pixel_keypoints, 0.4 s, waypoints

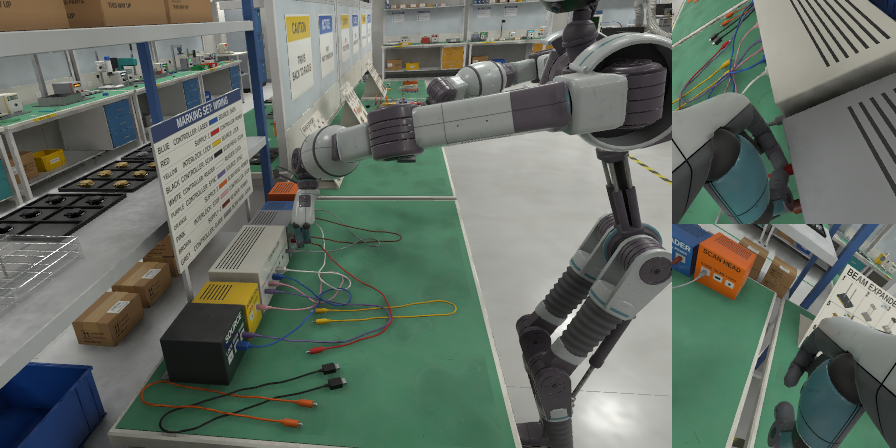R 273 -270 1794, 5 91 40, -95 -8 30, 10, tips 24 37 133, 26 80 136, 8 54 93. L -103 59 1453, 0 83 56, -4 -56 83, 0, tips 23 -48 132, 28 -67 136, 9 -56 79. Base. Camera 675, -5 -91 -40

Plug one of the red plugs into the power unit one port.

R570346500572393501567393499t500499500i501500500m500500500 L464478500466523503466532498t502510500i499488499m500500511 B500500500
